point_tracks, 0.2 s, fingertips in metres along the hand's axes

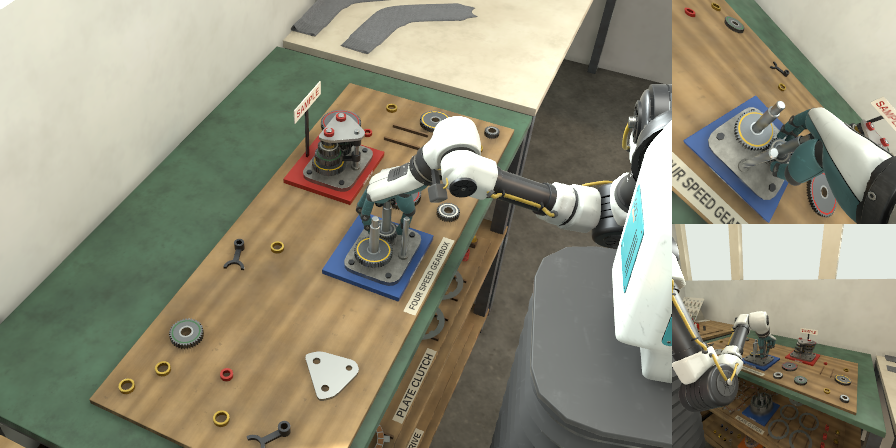R 91 5 1430, -1 73 68, -98 -14 13, 34, tips 14 22 124, 24 71 126, 6 71 125, -10 43 56, -22 42 51. Camera 1074, 1 -71 -70
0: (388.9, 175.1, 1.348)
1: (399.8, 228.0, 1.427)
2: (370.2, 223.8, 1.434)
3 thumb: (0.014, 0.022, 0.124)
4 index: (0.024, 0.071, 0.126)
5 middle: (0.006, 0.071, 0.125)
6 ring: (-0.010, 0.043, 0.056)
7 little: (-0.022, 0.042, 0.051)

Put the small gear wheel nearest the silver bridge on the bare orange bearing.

0: (388.3, 176.9, 1.351)
1: (395.0, 229.0, 1.431)
2: (373.7, 225.9, 1.436)
3 thumb: (0.016, 0.037, 0.121)
4 index: (0.022, 0.062, 0.124)
5 middle: (0.006, 0.065, 0.123)
7 little: (-0.021, 0.042, 0.051)
